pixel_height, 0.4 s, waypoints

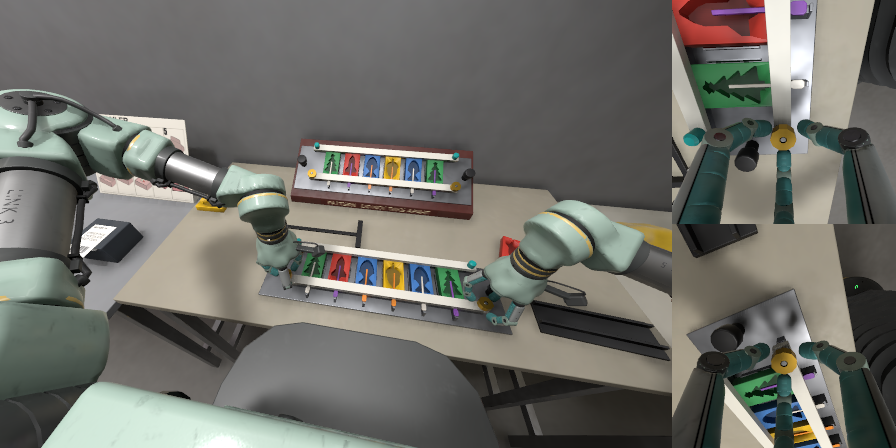R 334 483 214, 0 100 0, -87 0 -49, 39, tips 0 -27 147, 24 14 147, -24 14 146. L -123 483 287, 0 100 0, 32 0 -95, 34, tips 0 26 146, 21 -12 146, -22 -13 146. Base. Camera 541, 0 73 68, 100 0 0

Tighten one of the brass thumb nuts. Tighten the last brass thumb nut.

R485302058500370500501t500501500i500500500m500500500 L285273059500370500504t500502500i502499501m498499501 B500500500
